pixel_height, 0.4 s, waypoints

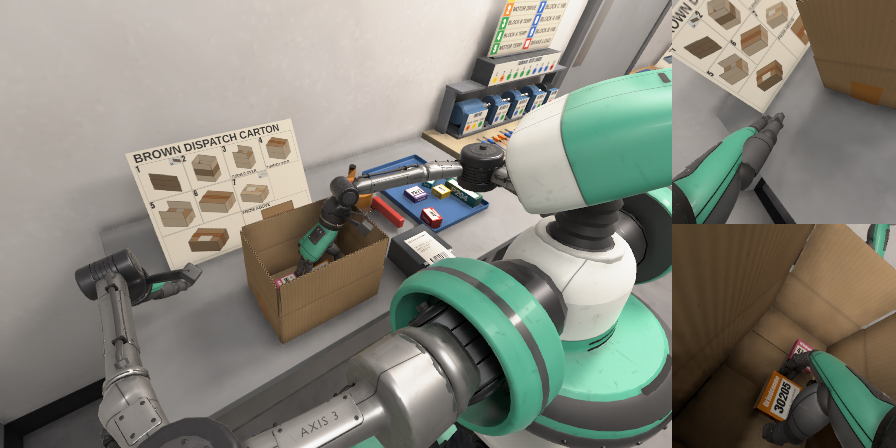R 15 663 561, 22 97 5, -81 21 -54, 72, tips 15 3 124, 24 90 126, 7 90 126, -10 40 63, -22 40 56. L -291 609 372, 4 97 -23, 20 -23 -95, 30, tips 55 -104 74, 27 -144 97, 5 -153 102, -17 -145 97, -39 -123 85. Base. Camera 692, 5 66 75, 100 -7 0

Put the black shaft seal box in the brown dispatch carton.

R325225185500501500501t500499500i500502500m500503500r500500503l501499504 L165321083t500500501i500501501r500500500l500500500 B500500500
